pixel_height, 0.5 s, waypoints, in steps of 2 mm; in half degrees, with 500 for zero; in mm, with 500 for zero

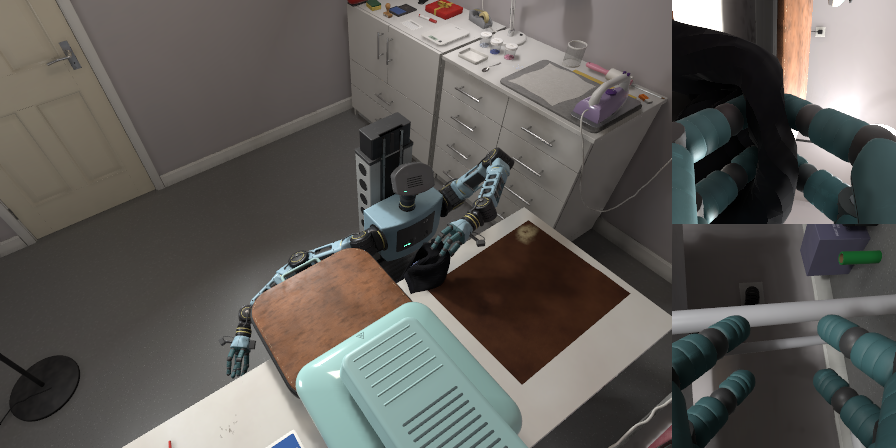R -482 1519 647, -10 21 -97, 2 98 21, 37, tips 19 -26 131, 19 26 131, -19 26 131, -19 -26 131. L 253 1137 880, -78 20 -59, -15 -98 -12, 1, tips 18 0 128, 19 -16 129, -19 -18 130, -19 0 128. Camera 1991, -6 74 67, 100 7 0

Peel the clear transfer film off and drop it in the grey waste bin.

R232367259i500500500m500500500r500501500 L439240450500500500499t500485491i500528485m500529484r500475482
